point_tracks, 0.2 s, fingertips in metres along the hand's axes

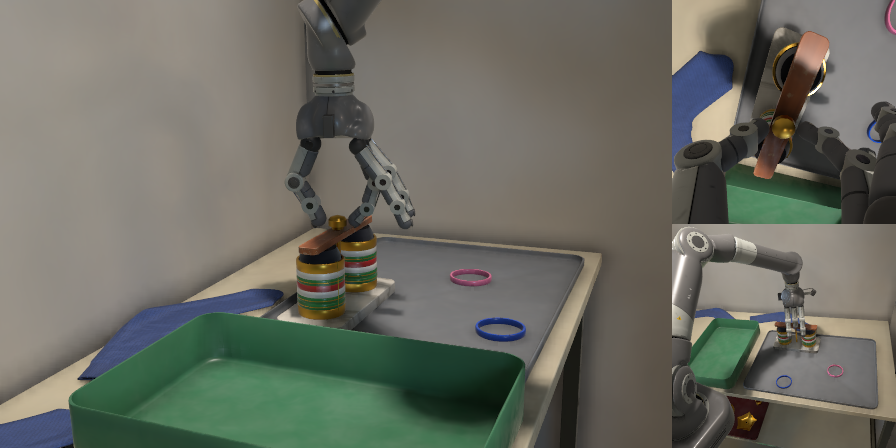R 2 -17 1177, 3 97 25, 99 1 -15, 32, tips 0 -29 176, 30 103 172, 0 26 178, -30 102 173. Camera 433, -2 -97 -25
0: (334.2, 131.0, 1.147)
1: (319.2, 211.2, 1.181)
2: (353.9, 211.4, 1.173)
3 thumb: (0.000, -0.029, 0.176)
4 index: (0.030, 0.103, 0.172)
5 middle: (0.000, 0.026, 0.178)
6 ring: (-0.030, 0.102, 0.173)

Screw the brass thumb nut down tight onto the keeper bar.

0: (334.1, 130.5, 1.146)
1: (319.0, 212.4, 1.169)
2: (353.6, 209.1, 1.184)
3 thumb: (0.000, -0.030, 0.176)
4 index: (0.030, 0.121, 0.160)
5 middle: (0.000, 0.027, 0.178)
6 ring: (-0.030, 0.120, 0.161)
